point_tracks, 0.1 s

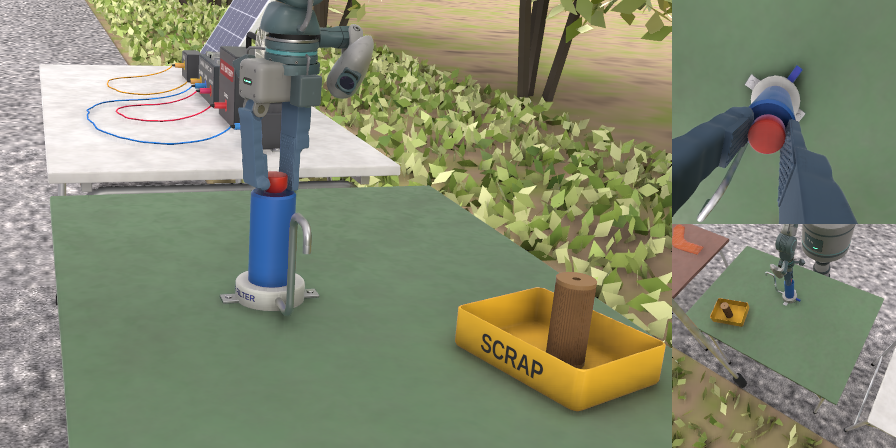R -64 -56 1143, -7 95 31, 80 -14 59, 31. Camera 1250, 6 -95 -30
0: (288.8, 81.8, 1.106)
1: (266.8, 180.1, 1.128)
2: (300.5, 175.8, 1.158)

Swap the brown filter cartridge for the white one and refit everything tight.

0: (290.6, 83.1, 1.100)
1: (268.9, 179.3, 1.133)
2: (301.8, 180.5, 1.138)
